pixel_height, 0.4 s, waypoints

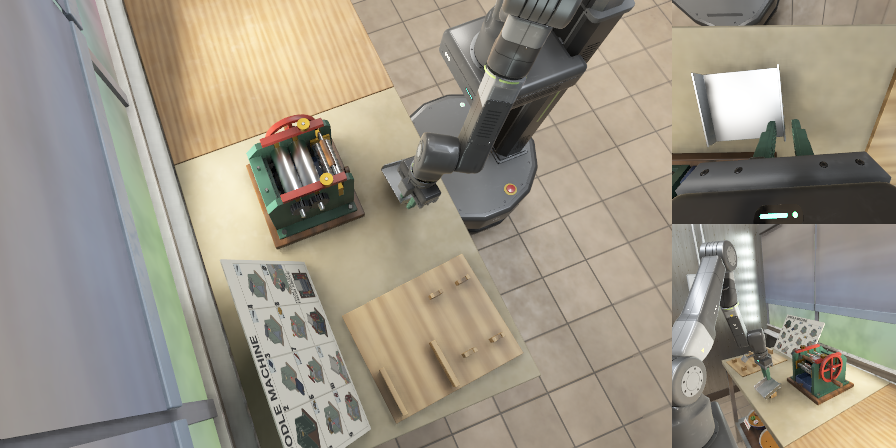R 147 1085 423, -14 99 -7, 44 0 -90, 22. Base. Camera 1144, -3 95 31, 100 3 0

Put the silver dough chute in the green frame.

R407198059500500500478
